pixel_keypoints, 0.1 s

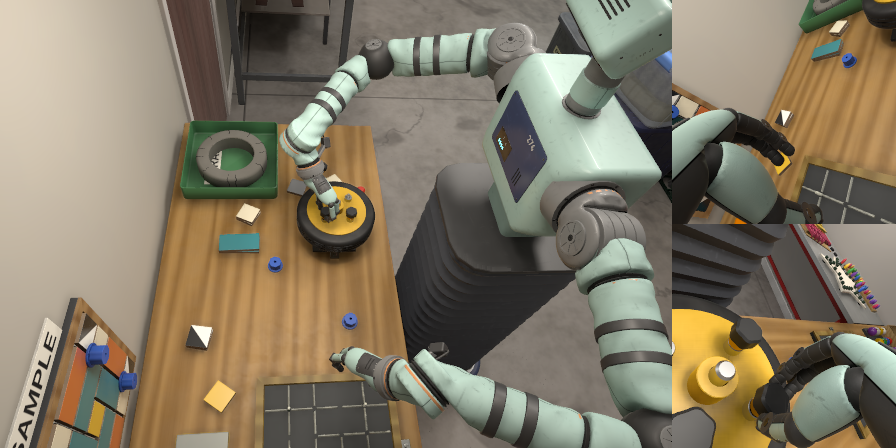R -27 -32 1098, -9 55 83, 60 69 -40, 21, tips 12 23 104, 20 58 105, 5 56 105. L 38 267 787, -8 56 82, 86 46 -23, 47, tips 13 -9 105, 20 -69 106, 6 -69 105. Base. Camera 1898, 9 -56 -83

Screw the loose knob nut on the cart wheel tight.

R492433501487472500489486502t503512497i499493498m500495498 L529689500537738499503705500t500500500i500500500m500501500 B500500500
